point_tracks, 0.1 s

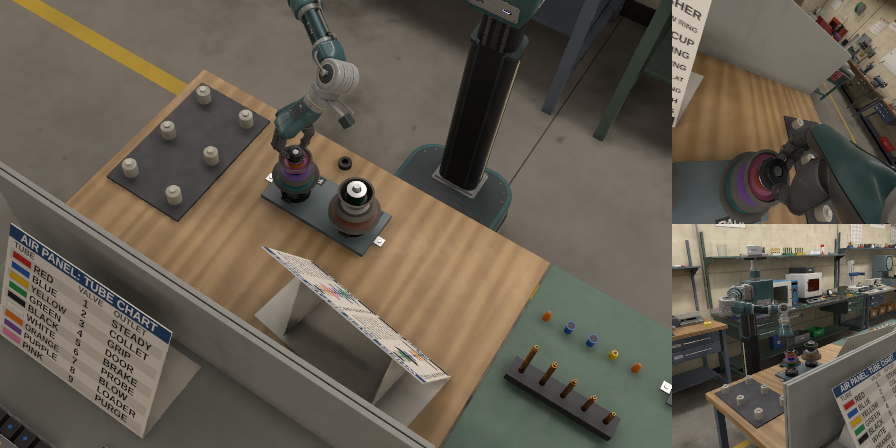R -98 -172 1839, -5 52 85, -92 30 -24, 22, tips 12 27 124, 22 66 125, 7 61 124, -10 43 56, -22 42 51. Base. Camera 2506, 4 -52 -85
0: (293.4, 115.8, 1.736)
1: (301.3, 146.2, 1.844)
2: (284.5, 151.2, 1.834)
3: (0.012, 0.027, 0.124)
4: (0.022, 0.066, 0.125)
5: (0.007, 0.061, 0.124)
6: (-0.010, 0.043, 0.056)
7: (-0.022, 0.042, 0.051)
base: (0.000, 0.000, 0.000)

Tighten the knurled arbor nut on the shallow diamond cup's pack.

0: (293.9, 116.4, 1.734)
1: (299.3, 148.2, 1.838)
2: (288.6, 150.2, 1.834)
3: (0.028, 0.064, 0.107)
4: (0.020, 0.044, 0.117)
5: (0.006, 0.046, 0.117)
6: (-0.010, 0.042, 0.056)
7: (-0.021, 0.042, 0.051)
base: (0.000, 0.000, -0.001)
